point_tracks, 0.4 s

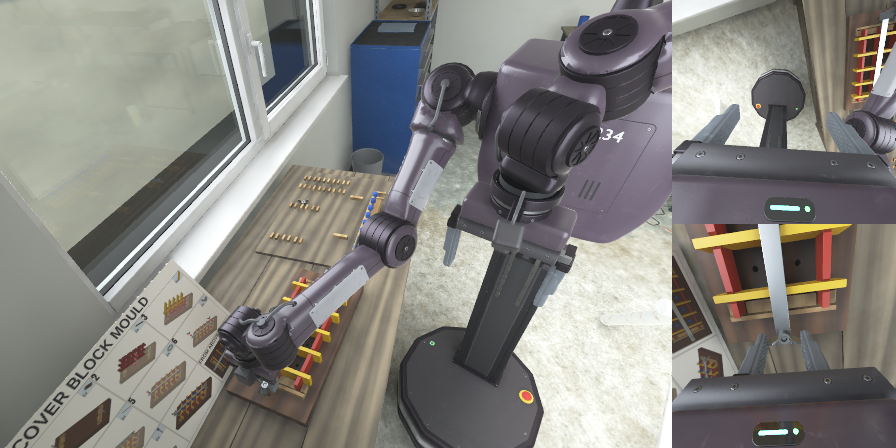R -158 345 770, 5 74 67, 91 24 -34, 41. L 211 68 470, 6 75 66, -80 -37 48, 110. Base. Camera 854, -5 -75 -66
0: (251.6, 352.9, 0.690)
1: (251.6, 374.8, 0.780)
2: (274.9, 385.5, 0.760)
10: (518.3, 203.5, 0.391)
11: (446.1, 253.8, 0.501)
12: (544.8, 296.1, 0.439)
base: (0.000, 0.000, 0.000)

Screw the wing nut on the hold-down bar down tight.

0: (251.7, 353.1, 0.689)
1: (259.0, 370.5, 0.786)
2: (267.0, 390.5, 0.752)
10: (518.4, 203.6, 0.391)
11: (446.1, 253.8, 0.501)
12: (544.8, 296.1, 0.439)
